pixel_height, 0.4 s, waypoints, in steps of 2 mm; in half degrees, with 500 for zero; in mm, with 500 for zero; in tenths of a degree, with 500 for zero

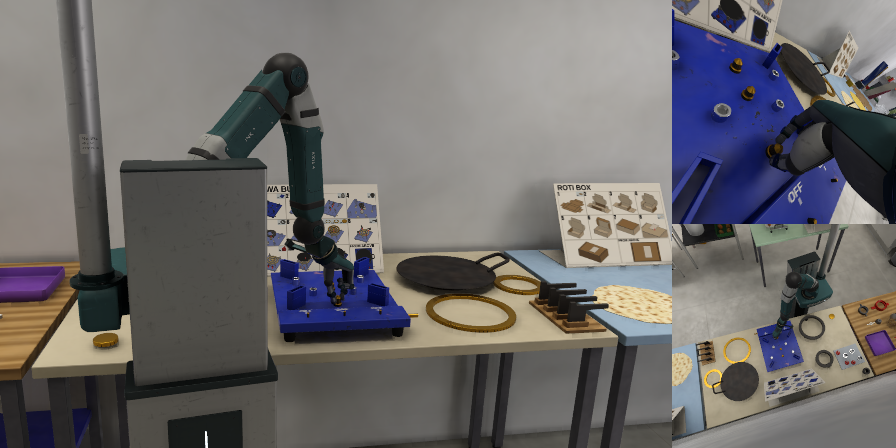R 22 580 1424, 0 100 0, 76 0 65, 8, tips 13 31 125, 20 64 125, 7 45 70. Base. Camera 1464, 1 26 97, 100 -3 0

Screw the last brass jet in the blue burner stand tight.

R337296442500500500492t499516498i503485497m500500499 B500500500
